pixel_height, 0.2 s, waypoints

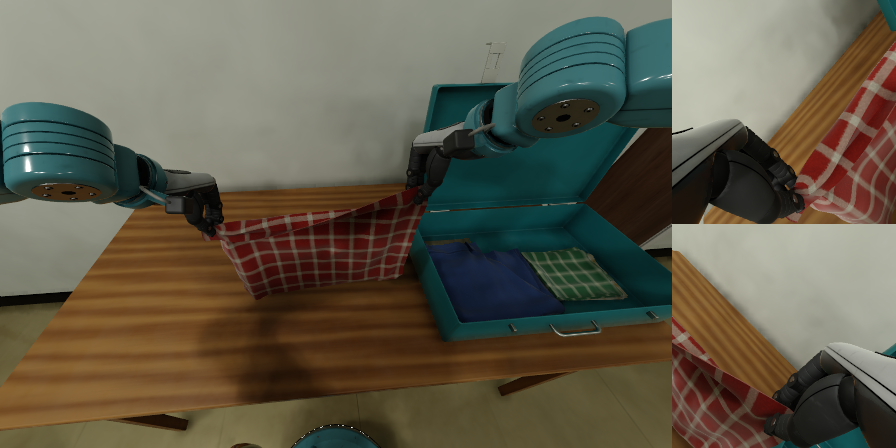R 138 254 321, -9 100 -3, -26 0 97, 0, tips 14 38 125, 23 50 125, 3 48 126. L -220 306 295, 0 100 0, -9 0 -100, 0, tips 15 -37 125, 22 -50 125, 4 -51 126. Base. Head 0 46. Camera 596, 0 72 70, 100 0 0

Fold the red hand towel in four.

R415193342500500500501t502513496i498491496m501496498 L212225290t502488496i499508497m500503498 B500500500 E500500
